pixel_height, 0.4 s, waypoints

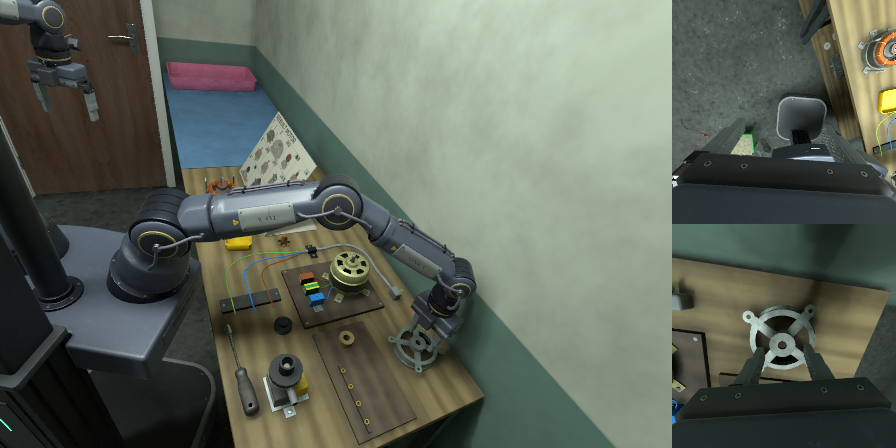R 352 715 505, -1 100 0, 60 0 -80, 56. L -626 440 885, 0 100 0, 100 0 -9, 110. Base. Camera 780, 11 61 78, 98 -18 0

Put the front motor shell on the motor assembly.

R418341038500499500500 L070110340500500500500
